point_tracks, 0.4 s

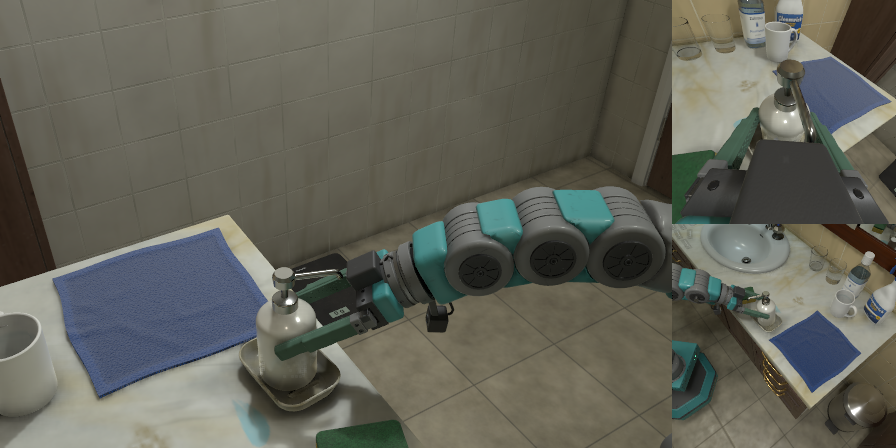R -54 118 817, -87 40 30, 2 -58 81, 68. Camera 1457, 0 -81 -58
0: (380.0, 286.6, 0.780)
1: (285.6, 352.2, 0.781)
2: (291.3, 299.1, 0.853)

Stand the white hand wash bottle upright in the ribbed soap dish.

0: (380.2, 288.7, 0.783)
1: (285.7, 358.0, 0.779)
2: (292.1, 297.8, 0.860)
